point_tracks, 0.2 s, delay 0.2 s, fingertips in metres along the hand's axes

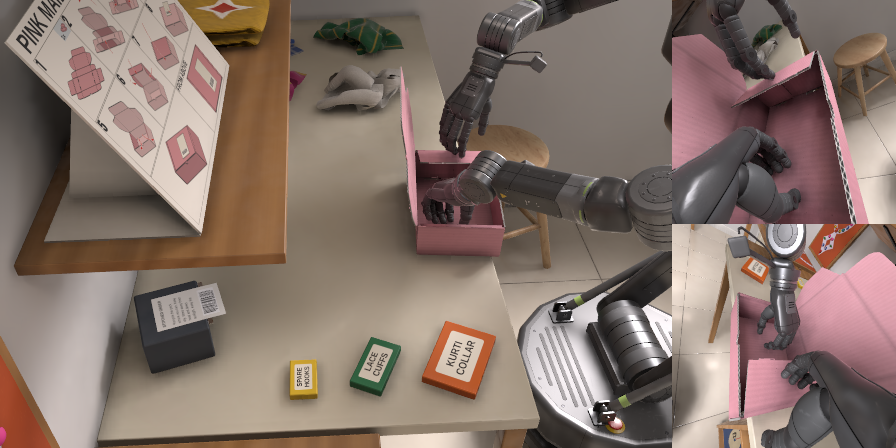R 283 -176 1461, 7 71 70, -64 57 -51, 70, tips 15 4 124, 22 90 125, 4 89 125, -12 89 122, -28 89 109. L 236 -2 1406, 2 75 66, 38 60 -70, 28, tips 16 -23 124, 21 -66 125, 4 -67 125, -13 -70 122, -27 -71 109. Base. Camera 1750, -2 -75 -66
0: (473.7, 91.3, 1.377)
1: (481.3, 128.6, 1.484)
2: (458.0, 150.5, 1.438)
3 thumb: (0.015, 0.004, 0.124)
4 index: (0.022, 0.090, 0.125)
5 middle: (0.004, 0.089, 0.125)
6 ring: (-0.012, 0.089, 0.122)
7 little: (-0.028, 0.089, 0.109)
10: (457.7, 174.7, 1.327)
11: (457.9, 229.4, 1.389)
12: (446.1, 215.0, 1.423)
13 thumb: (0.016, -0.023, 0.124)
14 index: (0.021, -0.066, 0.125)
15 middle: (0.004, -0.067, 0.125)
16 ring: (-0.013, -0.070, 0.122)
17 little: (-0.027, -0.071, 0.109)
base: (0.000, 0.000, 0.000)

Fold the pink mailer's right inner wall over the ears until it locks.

0: (461.9, 99.9, 1.379)
1: (464.5, 132.8, 1.493)
2: (452.2, 157.9, 1.444)
3 thumb: (0.015, 0.007, 0.124)
4 index: (0.021, 0.088, 0.125)
5 middle: (0.004, 0.087, 0.125)
6 ring: (-0.012, 0.088, 0.122)
7 little: (-0.027, 0.090, 0.109)
10: (458.7, 181.3, 1.336)
11: (457.0, 233.0, 1.403)
12: (448.8, 222.8, 1.427)
13 thumb: (0.015, -0.029, 0.123)
14 index: (0.021, -0.067, 0.125)
15 middle: (0.004, -0.068, 0.125)
17 little: (-0.027, -0.072, 0.109)
